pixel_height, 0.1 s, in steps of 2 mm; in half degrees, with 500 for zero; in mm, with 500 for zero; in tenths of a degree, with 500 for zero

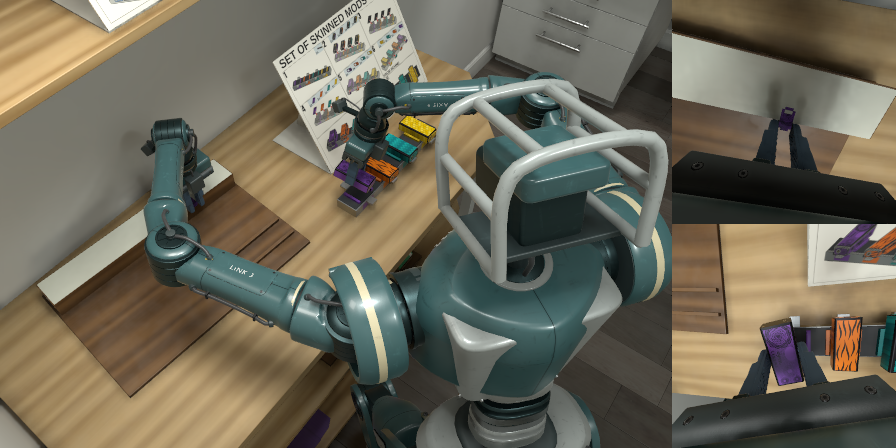R 13 974 865, -22 97 -4, 47 14 87, 37. L -344 1015 823, 0 100 -1, 69 1 73, 17. Base. Camera 1876, -2 80 60, 100 3 0

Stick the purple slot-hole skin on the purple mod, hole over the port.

R354172455498489516490 L194202430500500500497 B500500500
